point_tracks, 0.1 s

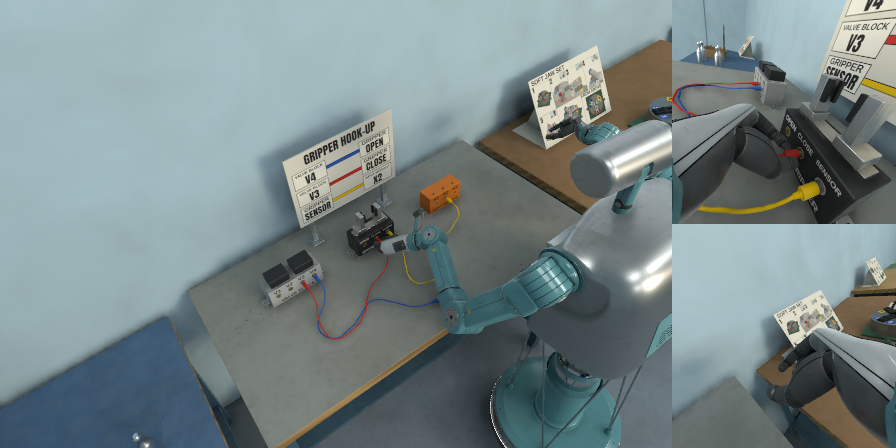R 755 -319 1656, -61 15 78, 52 -66 54, 15, tips 15 26 124, 15 68 126, 6 43 74. L 155 61 1660, -33 -8 94, 86 -45 26, 4, tips 14 -33 124, 16 -59 126, 7 -45 62. Base. Camera 1301, -14 -68 -72
0: (585.5, 121.2, 1.563)
1: (549.1, 134.7, 1.647)
2: (551.8, 129.1, 1.666)
3: (0.015, 0.026, 0.124)
4: (0.015, 0.068, 0.126)
5: (0.006, 0.043, 0.074)
10: (394.2, 244.7, 1.547)
11: (381.9, 238.9, 1.663)
12: (376.2, 242.0, 1.657)
13: (0.014, -0.033, 0.124)
14: (0.016, -0.059, 0.126)
15: (0.007, -0.045, 0.062)
base: (0.000, 0.000, 0.000)

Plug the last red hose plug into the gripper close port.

0: (585.4, 121.2, 1.563)
1: (549.0, 134.7, 1.647)
2: (551.8, 129.2, 1.666)
4: (0.015, 0.068, 0.125)
5: (0.006, 0.044, 0.074)
10: (394.1, 244.7, 1.547)
11: (382.0, 238.9, 1.664)
12: (376.1, 242.1, 1.657)
13: (0.015, -0.032, 0.123)
14: (0.016, -0.061, 0.125)
